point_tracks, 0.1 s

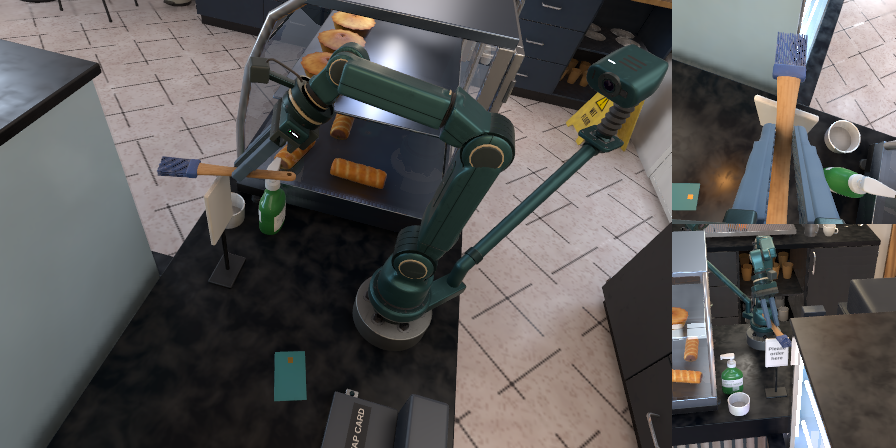R -146 -88 638, -70 49 52, -3 -74 67, 16. Camera 1620, 12 -67 -74
0: (290.8, 118.7, 0.576)
1: (239.3, 174.2, 0.626)
2: (242.2, 159.1, 0.650)

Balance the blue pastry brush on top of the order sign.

0: (290.5, 118.2, 0.576)
1: (239.2, 173.4, 0.626)
2: (242.0, 159.1, 0.649)
